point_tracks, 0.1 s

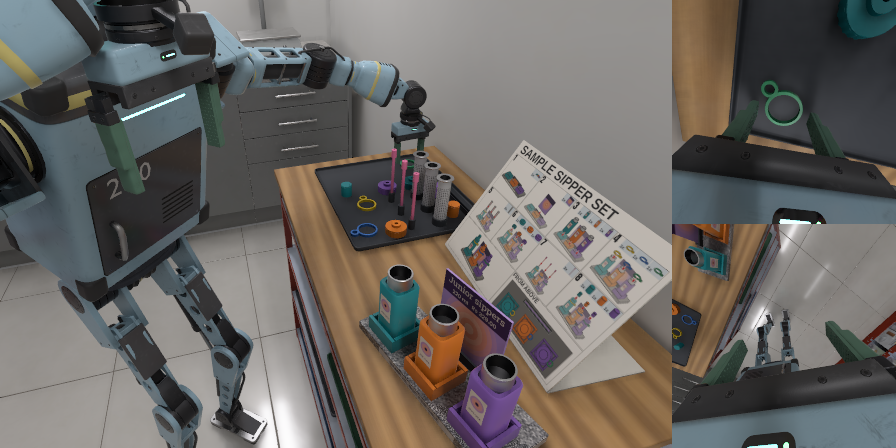R -172 -74 462, 3 82 57, -48 51 -71, 110. L 237 -217 1396, 3 82 57, -94 22 -26, 68. Base. Camera 658, -2 -82 -57
0: (144.9, 36.6, 0.393)
1: (216.5, 133.3, 0.509)
2: (126.6, 181.7, 0.416)
10: (409.8, 121.7, 1.328)
11: (395.2, 159.2, 1.384)
12: (419.4, 154.4, 1.407)
base: (0.000, 0.000, 0.000)

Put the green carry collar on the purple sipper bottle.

0: (145.1, 36.6, 0.393)
1: (216.6, 133.2, 0.509)
2: (126.7, 181.7, 0.416)
10: (409.7, 124.9, 1.332)
11: (395.2, 162.2, 1.389)
12: (419.3, 157.4, 1.412)
